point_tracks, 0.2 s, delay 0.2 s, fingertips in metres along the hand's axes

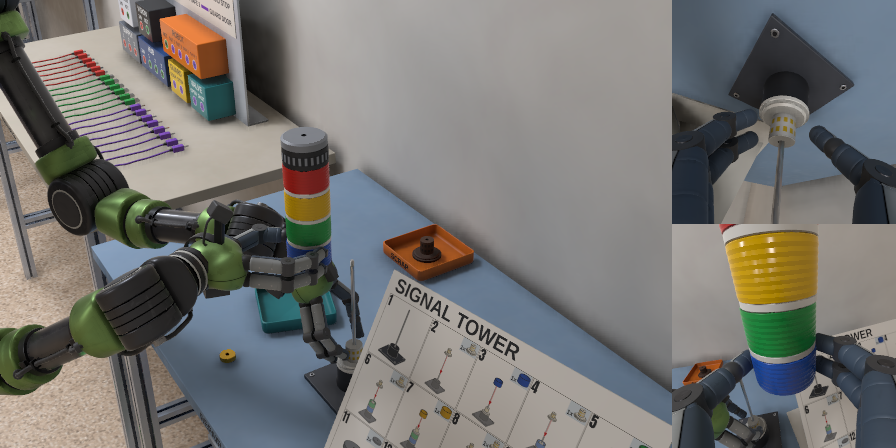R -38 32 1128, 93 -13 35, 37 45 -82, 49, tips 0 -33 145, 12 33 146, -12 33 146. L 16 179 1367, 45 87 21, 48 -43 76, 48, tips 0 33 145, 12 -33 147, -12 -31 147. Base. Camera 923, -3 -86 -50
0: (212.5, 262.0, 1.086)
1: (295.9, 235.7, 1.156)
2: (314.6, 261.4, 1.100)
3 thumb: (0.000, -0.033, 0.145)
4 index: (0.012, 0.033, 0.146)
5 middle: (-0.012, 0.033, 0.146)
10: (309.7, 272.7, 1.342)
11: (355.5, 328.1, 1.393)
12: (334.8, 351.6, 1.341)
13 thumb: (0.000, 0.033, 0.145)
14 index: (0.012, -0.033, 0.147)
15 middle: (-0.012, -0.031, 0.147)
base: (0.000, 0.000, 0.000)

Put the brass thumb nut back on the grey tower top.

0: (242.2, 252.0, 1.158)
1: (321.0, 229.5, 1.222)
2: (335.7, 248.3, 1.177)
3 thumb: (0.000, -0.007, 0.137)
4 index: (0.012, 0.011, 0.140)
5 middle: (-0.012, 0.012, 0.141)
10: (275.7, 251.2, 1.355)
11: (319.5, 309.2, 1.407)
12: (290.3, 331.7, 1.360)
13 thumb: (0.000, 0.034, 0.145)
14 index: (0.012, -0.034, 0.147)
15 middle: (-0.012, -0.034, 0.146)
